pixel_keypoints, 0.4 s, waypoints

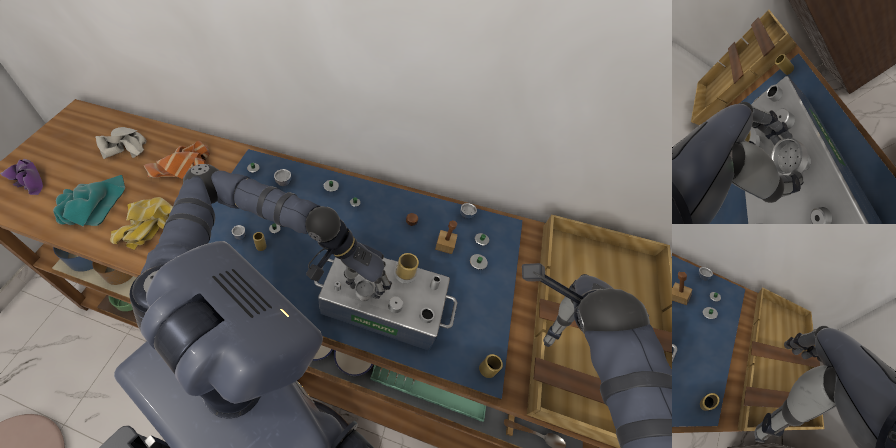R 399 159 709, 1 59 81, 65 -62 44, 96, tips 15 -12 123, 21 106 124, 4 106 125, -13 107 122, -28 104 102. L 69 153 968, 1 59 81, -94 -26 21, 41, tips 16 -18 124, 24 -74 126, 6 -74 125, -10 -43 56, -22 -42 51. Base. Camera 1029, -1 -59 -81

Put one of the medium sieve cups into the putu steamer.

R760585500 L530559508519592506537600509t501485497i499508499m500507498r500500500l500500500 B500500500
